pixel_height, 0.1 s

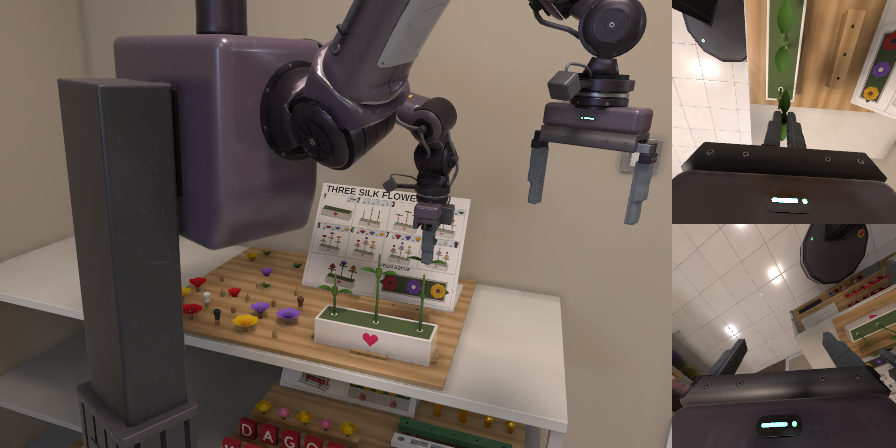R 313 164 660, 0 100 0, -70 0 71, 110. L 200 385 1055, 0 100 0, 35 0 94, 8. Base. Camera 622, 1 29 96, 100 -3 0

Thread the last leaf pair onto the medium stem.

R580202457500500500500 L427250247500500500497 B500500500
